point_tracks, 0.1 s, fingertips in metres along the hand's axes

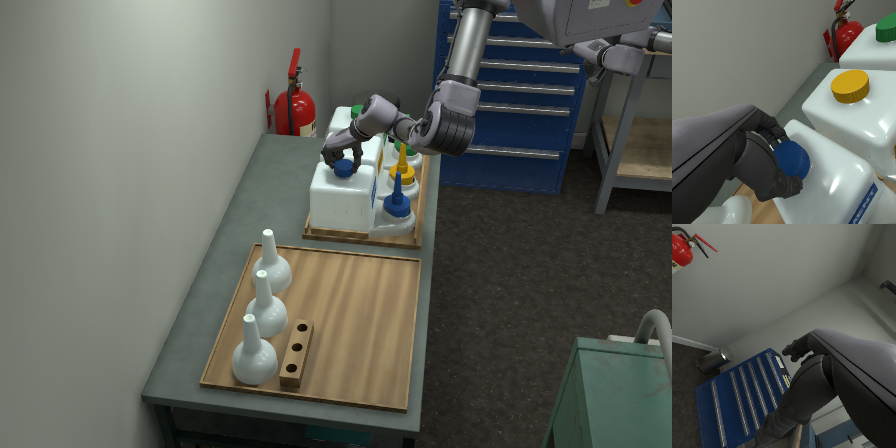R 707 -464 1975, 11 19 98, -55 -81 22, 96, tips 15 -12 123, 26 105 124, 5 106 125, -16 106 122, -40 102 103. L 21 -158 1815, 1 78 63, 86 31 -40, 46, tips 16 -16 124, 23 -77 125, 5 -76 125, -12 -43 56, -28 -40 51. Base. Camera 1234, -1 -77 -63
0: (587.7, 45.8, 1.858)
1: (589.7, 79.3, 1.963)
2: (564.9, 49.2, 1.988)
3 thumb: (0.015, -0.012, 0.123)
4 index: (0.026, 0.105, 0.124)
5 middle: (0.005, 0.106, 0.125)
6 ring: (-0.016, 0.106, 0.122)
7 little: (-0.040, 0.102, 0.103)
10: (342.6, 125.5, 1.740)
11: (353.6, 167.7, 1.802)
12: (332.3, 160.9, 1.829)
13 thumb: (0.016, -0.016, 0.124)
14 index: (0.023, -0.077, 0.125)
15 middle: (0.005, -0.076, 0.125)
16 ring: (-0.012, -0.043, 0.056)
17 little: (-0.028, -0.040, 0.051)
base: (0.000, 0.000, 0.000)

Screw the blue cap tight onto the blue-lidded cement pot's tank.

0: (587.7, 45.7, 1.858)
1: (589.7, 79.1, 1.963)
2: (565.0, 49.0, 1.988)
10: (343.0, 126.2, 1.739)
11: (348.6, 169.3, 1.799)
12: (337.9, 160.3, 1.832)
13 thumb: (0.016, -0.030, 0.122)
14 index: (0.022, -0.070, 0.124)
15 middle: (0.005, -0.070, 0.123)
16 ring: (-0.012, -0.042, 0.056)
17 little: (-0.027, -0.040, 0.051)
